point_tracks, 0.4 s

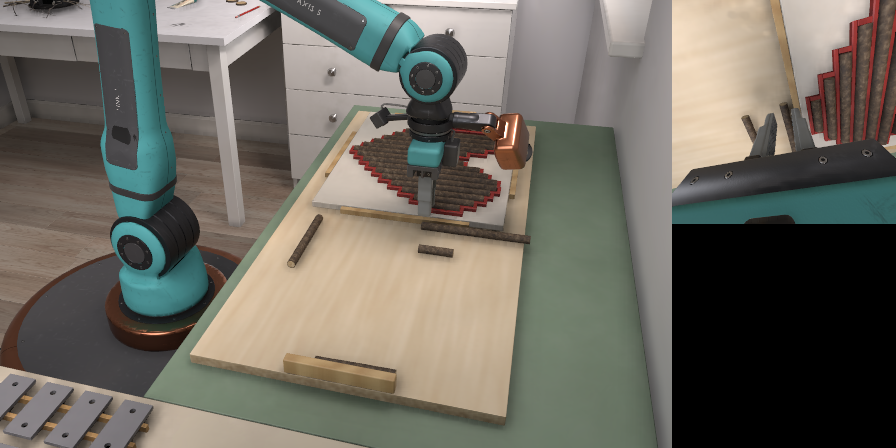R 146 -33 1072, 3 85 53, 29 -51 81, 22. Camera 603, -2 -85 -52
0: (429.1, 134.0, 1.009)
1: (423.1, 208.8, 1.055)
2: (427.8, 196.1, 1.089)

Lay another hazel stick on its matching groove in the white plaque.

0: (479.2, 140.1, 0.991)
1: (470.6, 215.9, 1.037)
2: (474.0, 202.8, 1.071)
